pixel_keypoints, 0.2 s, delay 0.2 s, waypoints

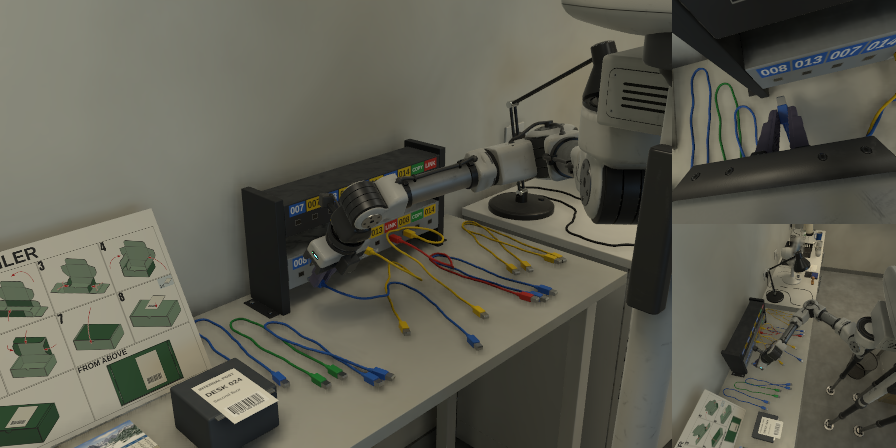R -31 102 1366, -34 60 72, 75 -29 59, 13. Camera 1457, -3 -93 -38

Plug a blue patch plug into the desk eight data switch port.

R499520509474577511482572505
